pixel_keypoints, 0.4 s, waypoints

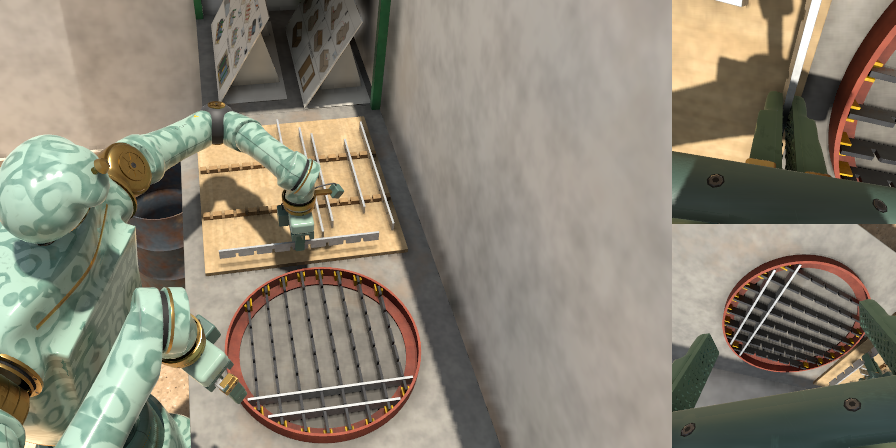R -185 213 972, 11 48 87, -80 -48 36, 110. L -81 42 1480, -3 67 74, 18 73 -66, 5. Base. Camera 1176, 3 -68 -74

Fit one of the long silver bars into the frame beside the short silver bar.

R347678500 L465468460465531464465522461 B500500500
